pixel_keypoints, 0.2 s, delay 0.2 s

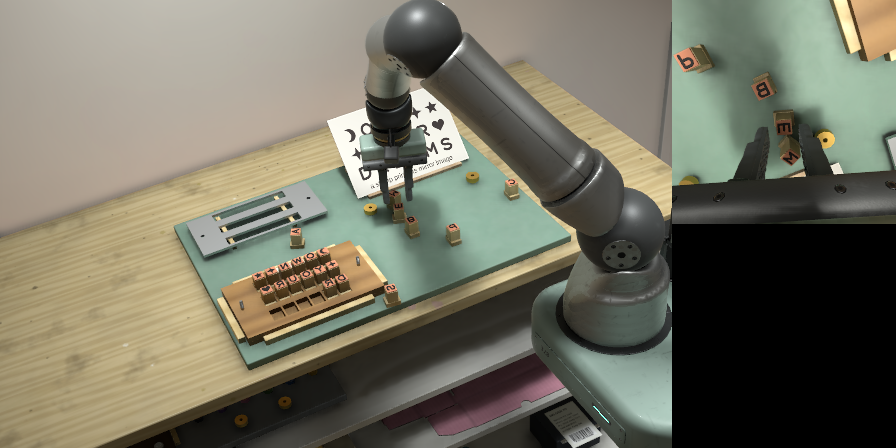R 110 -53 1733, 11 78 61, -99 12 3, 30. Base. Camera 1107, -12 -78 -61

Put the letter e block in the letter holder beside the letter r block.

R556389510575469509547474509
